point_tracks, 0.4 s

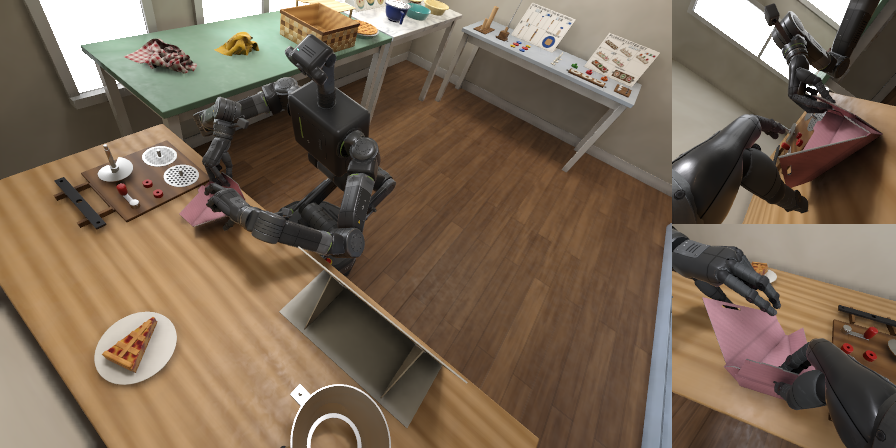R -355 -137 1078, 22 80 56, -66 55 -52, 0, tips 15 42 123, 24 52 125, 5 53 125, -10 43 56, -22 42 51. L -342 -42 961, -72 26 64, 39 92 6, 96, tips 15 9 124, 24 -103 125, 6 -103 126, -10 -40 66, -22 -39 60. Base. Camera 1676, 18 -64 -75
0: (210.6, 146.8, 1.011)
1: (228.8, 179.5, 1.083)
2: (223.8, 182.4, 1.073)
3: (0.015, 0.042, 0.123)
4: (0.024, 0.052, 0.125)
5: (0.005, 0.053, 0.125)
6: (-0.010, 0.043, 0.056)
7: (-0.022, 0.042, 0.051)
10: (239.8, 195.7, 0.885)
11: (225.7, 227.0, 0.965)
12: (209.4, 190.3, 0.958)
13: (0.015, 0.009, 0.124)
14: (0.024, -0.103, 0.125)
15: (0.006, -0.103, 0.126)
16: (-0.010, -0.040, 0.066)
17: (-0.022, -0.039, 0.060)
base: (0.000, 0.000, 0.000)

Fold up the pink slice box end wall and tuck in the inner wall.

0: (210.8, 147.8, 1.013)
1: (229.0, 180.2, 1.086)
2: (224.0, 183.1, 1.075)
3: (0.022, 0.081, 0.099)
4: (0.016, 0.027, 0.111)
5: (0.005, 0.036, 0.114)
6: (-0.011, 0.043, 0.056)
10: (221.2, 198.7, 0.883)
11: (219.6, 225.5, 0.987)
12: (198.4, 191.4, 0.970)
14: (0.024, -0.102, 0.126)
16: (-0.010, -0.041, 0.066)
17: (-0.021, -0.040, 0.059)
